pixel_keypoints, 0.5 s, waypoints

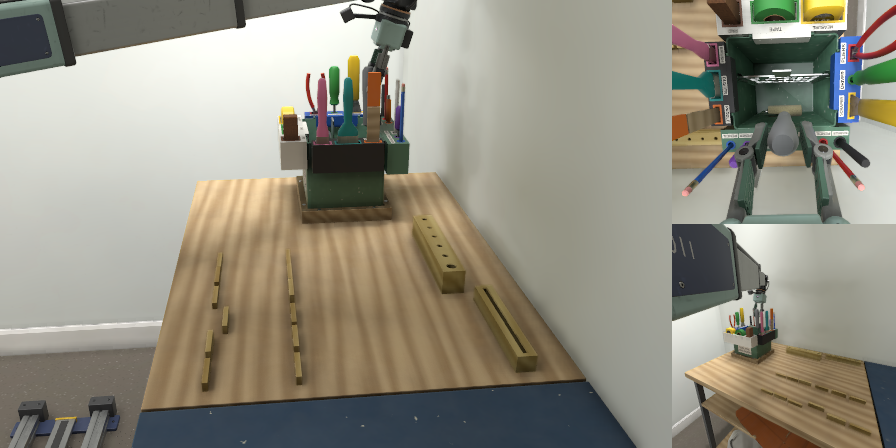R 75 -293 1385, -29 89 36, -11 -40 91, 36. Base. Camera 560, 0 -91 -41

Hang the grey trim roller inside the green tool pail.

R562160482 B500500500
